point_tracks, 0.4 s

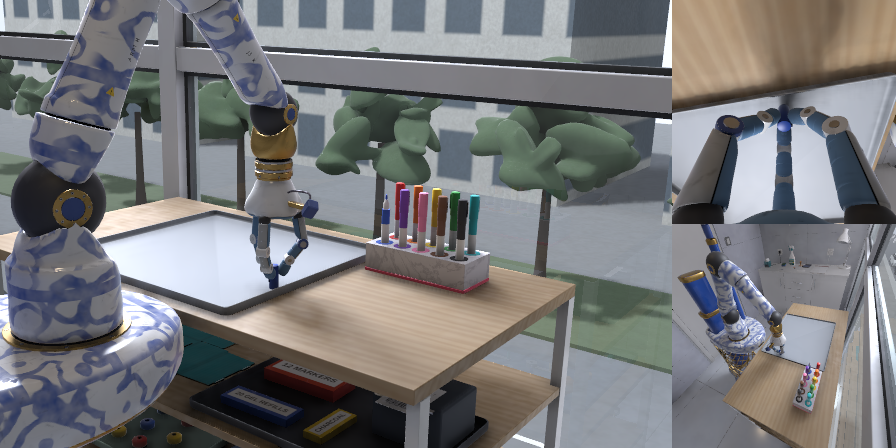R -100 71 1306, -2 97 25, -98 4 -21, 10, tips 0 -13 146, 11 7 146, -11 7 146. Base. Camera 1222, 2 -97 -25
0: (272.8, 194.4, 1.275)
1: (282.2, 266.2, 1.309)
2: (263.6, 267.2, 1.303)
3: (0.000, -0.013, 0.146)
4: (0.011, 0.007, 0.146)
5: (-0.011, 0.007, 0.146)
base: (0.000, 0.000, 0.000)

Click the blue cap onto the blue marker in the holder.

0: (277.1, 172.7, 1.271)
1: (283.3, 245.5, 1.304)
2: (271.0, 246.1, 1.299)
3: (0.000, -0.004, 0.141)
4: (-0.001, -0.001, 0.139)
5: (0.000, 0.001, 0.140)
